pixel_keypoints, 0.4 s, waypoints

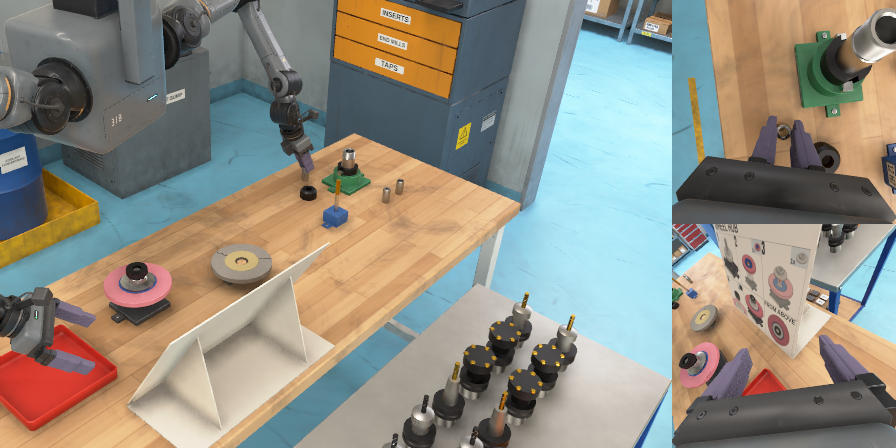R -443 210 1281, 68 40 61, 22 68 -70, 94. L -89 -179 2195, 27 66 70, 56 49 -67, 22. Base. Camera 1118, 8 -83 -55

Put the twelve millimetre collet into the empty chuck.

R187643500 L478321478491370481488366474
